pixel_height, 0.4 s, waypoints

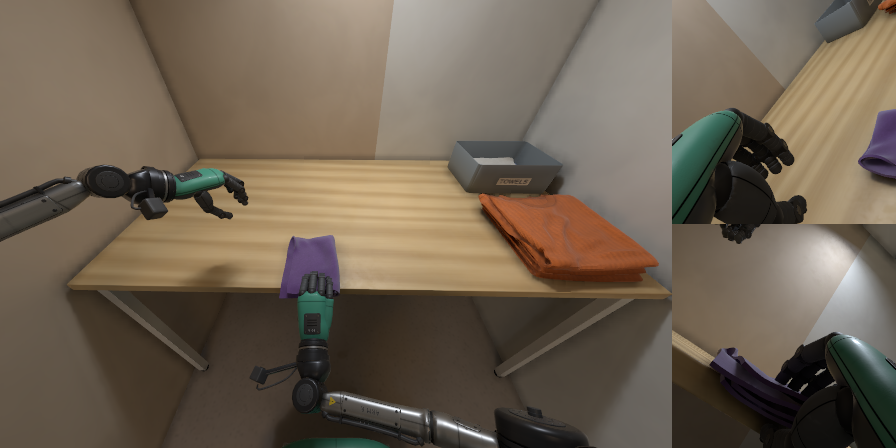R -63 497 318, -1 47 88, -1 -88 47, 38, tips 15 20 124, 21 73 125, 4 73 125, -12 73 122, -28 76 109. L -240 323 425, 24 93 30, -60 38 -70, 30, tips 15 -24 124, 21 -70 125, 4 -69 125, -12 -70 122, -28 -71 109. Base. Head 0 34. Camera 504, 0 66 75, 100 0 0

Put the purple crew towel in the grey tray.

R310289004500500500489t500506500i500494500m500493500r500491500l500493500 L234206181t500500500i500499500m500500500r500501499l499501501 B500500500
